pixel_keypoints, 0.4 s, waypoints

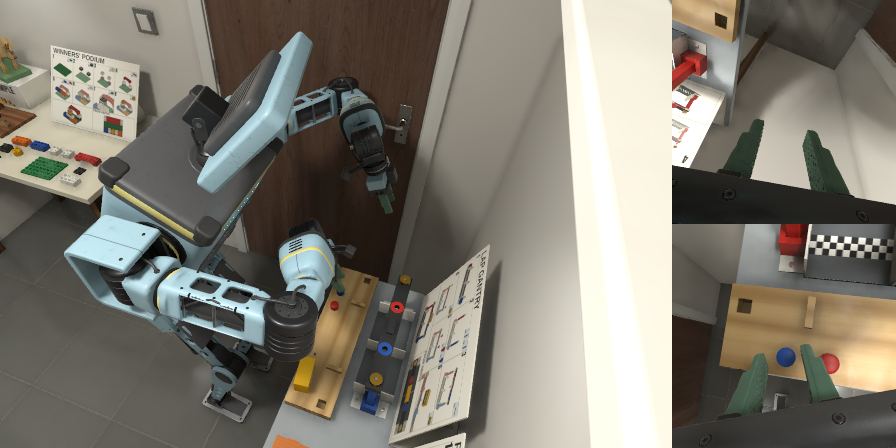R 12 160 1159, 39 63 67, 1 73 -69, 35. L 151 -59 1187, 35 72 60, 21 -68 70, 42. Base. Camera 1030, 4 -69 -73

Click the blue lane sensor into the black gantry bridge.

R486560526503583524503607524 L540417500 B500500500
